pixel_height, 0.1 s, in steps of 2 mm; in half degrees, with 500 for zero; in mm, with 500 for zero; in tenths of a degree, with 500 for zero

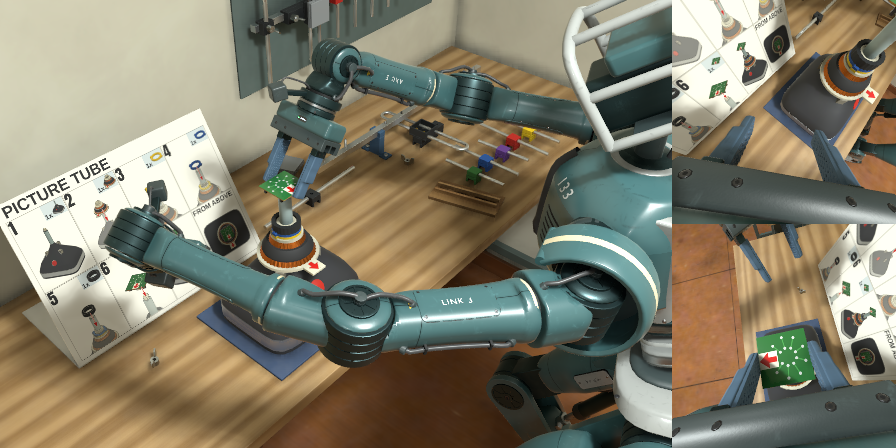R -89 719 993, -40 81 -43, -74 -1 67, 57. L -235 786 866, 13 79 59, 97 1 -23, 70. Base. Camera 1759, -1 63 78, 100 1 0

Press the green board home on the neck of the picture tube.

R284183519503500495490 L186266487500500500500 B500500500
